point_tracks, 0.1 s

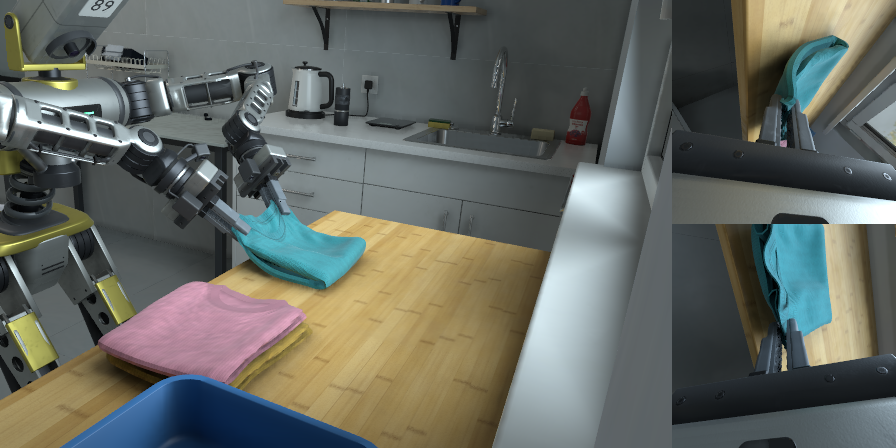R -162 12 972, 74 62 26, 66 -57 -49, 7. L -105 -23 1091, 42 82 -39, 66 -57 -49, 8. Base. Camera 386, 6 -95 -31
0: (181.9, 184.5, 0.941)
1: (234.4, 234.5, 0.979)
2: (243.7, 225.4, 0.965)
10: (256.3, 161.9, 1.137)
11: (284.3, 206.7, 1.084)
12: (275.3, 215.3, 1.097)
base: (0.000, 0.000, 0.000)

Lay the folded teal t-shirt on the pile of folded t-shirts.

0: (186.6, 170.9, 0.930)
1: (237.4, 223.3, 0.971)
2: (246.7, 215.3, 0.959)
10: (260.5, 150.3, 1.127)
11: (286.4, 197.8, 1.077)
12: (277.9, 204.9, 1.089)
